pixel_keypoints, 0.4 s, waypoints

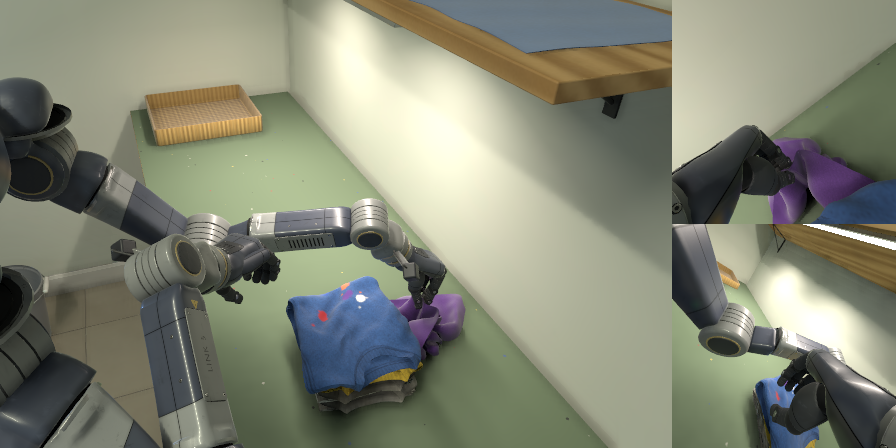R -144 96 838, 11 63 77, 37 -74 56, 26, tips 15 26 124, 21 67 126, 4 68 125, -12 68 121, -28 70 109. L 171 152 1053, 2 82 57, -93 23 -30, 0, tips 15 -39 126, 22 -49 125, 4 -50 126, -13 -47 122, -27 -49 109. Base. Camera 1563, 1 -83 -56

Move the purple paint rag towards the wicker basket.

R387520500401606502413574499t500499500i500500500m500501500r500500500l500500500 L591513483587588487597583486t502480493i498511495m501504498r500499500l500499500 B500500500
